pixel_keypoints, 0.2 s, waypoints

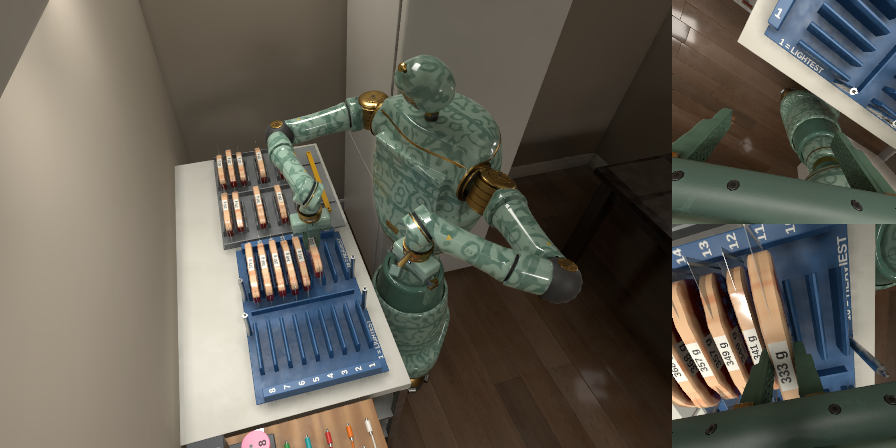R -74 60 1318, 0 69 73, 97 -19 17, 22. L 186 148 1082, 0 69 73, -58 -59 56, 110. Base. Camera 1131, 0 -69 -72

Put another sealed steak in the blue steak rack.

R473490505470532505481529504 L579541500 B500500500
